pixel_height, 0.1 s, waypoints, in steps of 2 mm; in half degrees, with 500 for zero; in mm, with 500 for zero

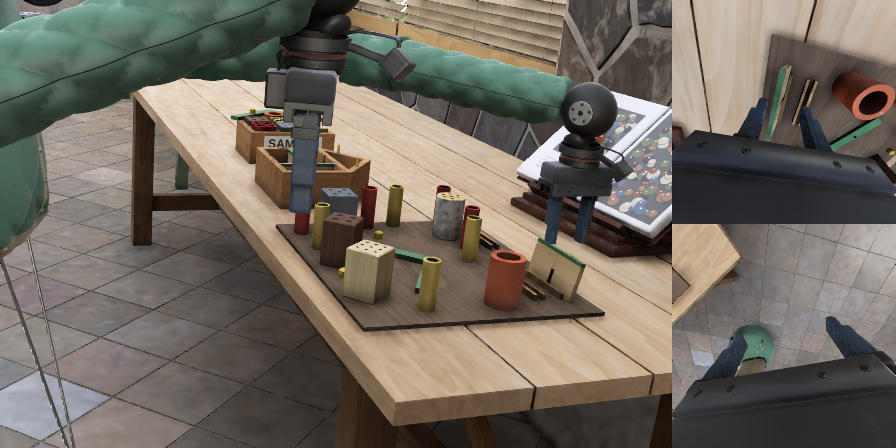R -12 234 867, 0 100 0, -1 0 -100, 110. L 418 419 1373, 0 100 0, -94 0 -33, 46. Camera 1310, 3 30 95, 100 -9 0

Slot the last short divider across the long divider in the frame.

R303183538500500500500 L560256426
